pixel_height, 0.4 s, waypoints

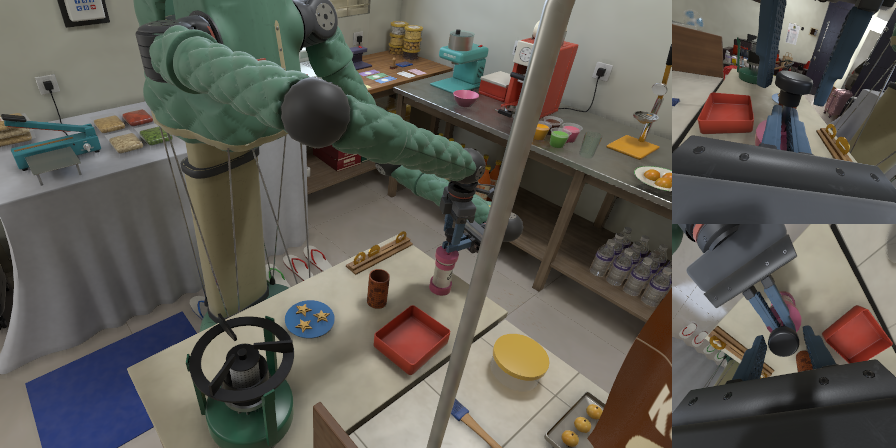R 334 750 997, 0 100 0, 16 0 -99, 50. L 333 795 997, -91 3 -42, -42 0 91, 9. Camera 956, 1 59 81, 100 -2 0

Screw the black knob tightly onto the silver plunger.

R451232206501400500500 L448245162500500500491
